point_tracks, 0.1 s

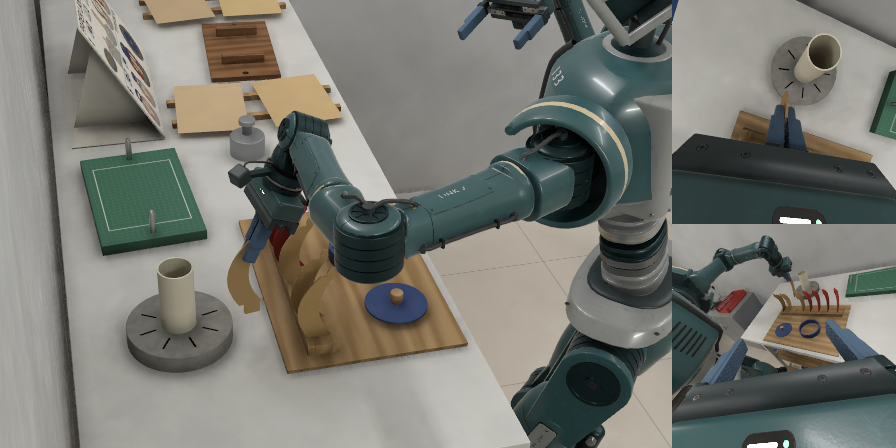R 274 -331 1903, -60 68 -41, -72 -25 65, 110. L -132 44 1651, -41 83 38, -38 -54 75, 3. Base. Camera 1161, 3 -82 -57
0: (526.6, -5.0, 1.953)
1: (521.2, 40.4, 1.861)
2: (461.1, 30.4, 1.945)
10: (279.3, 185.6, 1.605)
11: (246.3, 247.5, 1.659)
12: (251.1, 255.8, 1.642)
base: (0.000, 0.000, 0.000)

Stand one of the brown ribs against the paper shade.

0: (526.4, -4.9, 1.953)
1: (521.1, 40.5, 1.862)
2: (461.0, 30.6, 1.946)
10: (246.2, 197.6, 1.577)
11: (213.7, 261.5, 1.628)
12: (218.5, 269.0, 1.613)
